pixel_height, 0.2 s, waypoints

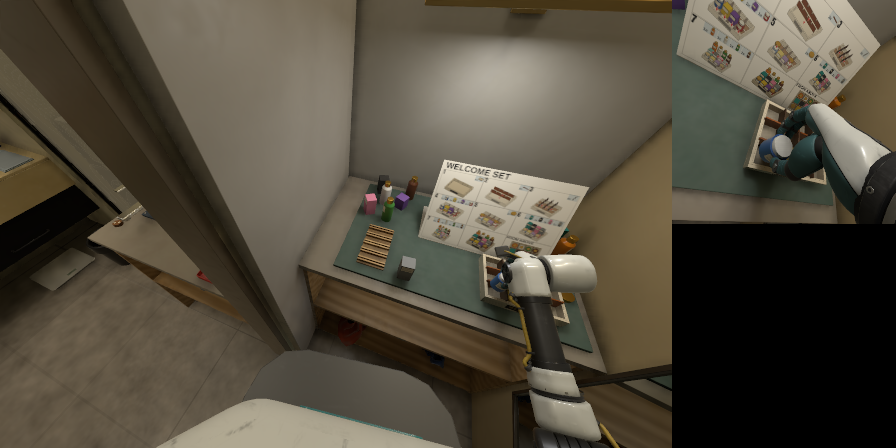R 494 595 314, -1 100 -1, 55 1 84, 37, tips 15 20 124, 24 71 125, 7 72 125, -10 42 56, -22 42 51. Base. Camera 717, 0 75 66, 100 0 0

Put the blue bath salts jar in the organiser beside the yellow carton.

R508279115500505499485t501511498i500495499m500494498r500500500l501499501 B500500500
